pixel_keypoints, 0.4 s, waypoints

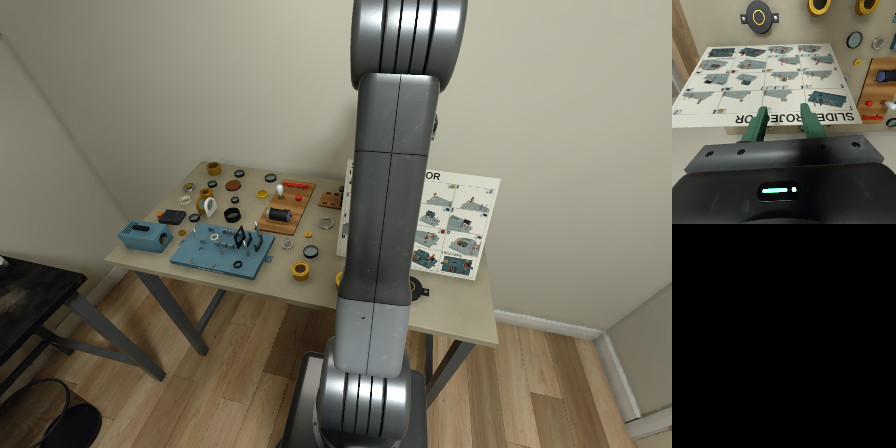R 176 -164 778, 0 71 71, -99 -12 12, 47. Base. Camera 751, 0 -71 -70

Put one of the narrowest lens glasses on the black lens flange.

R573337508578404507552402507 B563549465
